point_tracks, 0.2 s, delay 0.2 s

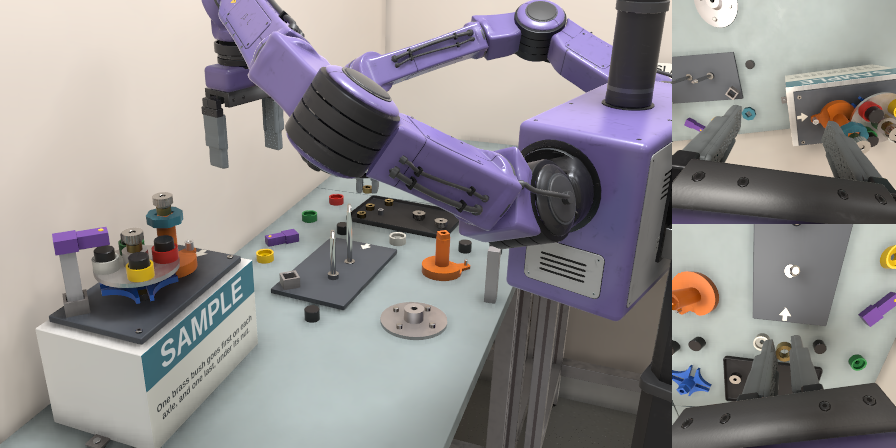R 61 -75 1430, 2 91 41, -99 -5 15, 18. L -126 -107 1056, 2 92 40, -66 31 -69, 94. Base. Camera 653, -1 -91 -41
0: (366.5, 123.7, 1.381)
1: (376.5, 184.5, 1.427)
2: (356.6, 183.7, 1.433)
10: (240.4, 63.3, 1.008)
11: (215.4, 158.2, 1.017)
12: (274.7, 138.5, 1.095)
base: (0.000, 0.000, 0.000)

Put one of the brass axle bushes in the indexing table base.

0: (335.8, 134.3, 1.273)
1: (344.7, 199.3, 1.321)
2: (328.4, 199.6, 1.321)
10: (240.4, 63.2, 1.008)
11: (215.4, 158.0, 1.017)
12: (274.7, 138.4, 1.095)
